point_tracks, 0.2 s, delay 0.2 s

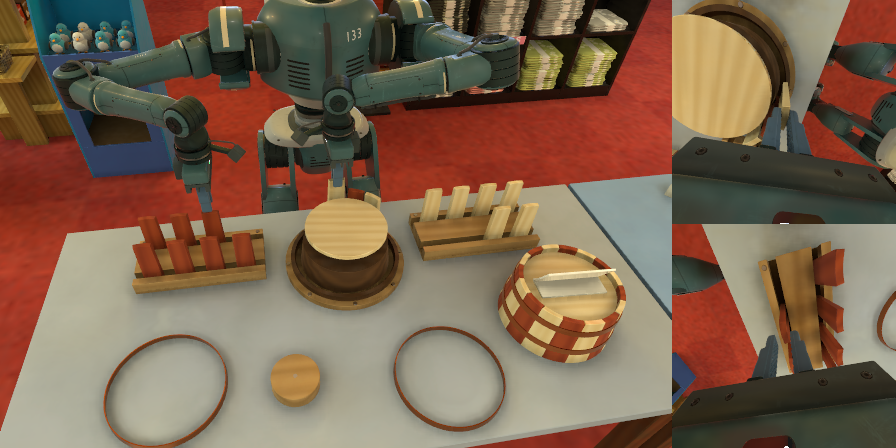R -276 -47 1011, -1 71 70, 16 69 -70, 19. L 2 -101 1062, -1 71 70, -18 -69 70, 10. Base. Camera 830, 1 -71 -70
0: (194.6, 155.2, 0.927)
1: (206.0, 195.1, 1.025)
2: (205.3, 207.1, 0.997)
10: (336.7, 132.6, 0.978)
11: (334.7, 173.7, 1.073)
12: (337.1, 182.1, 1.052)
base: (0.000, 0.000, 0.000)

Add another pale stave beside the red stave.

0: (197.2, 165.4, 0.943)
1: (207.9, 203.4, 1.041)
2: (207.4, 215.6, 1.014)
10: (337.5, 142.6, 0.988)
11: (336.1, 183.9, 1.079)
12: (337.5, 189.6, 1.065)
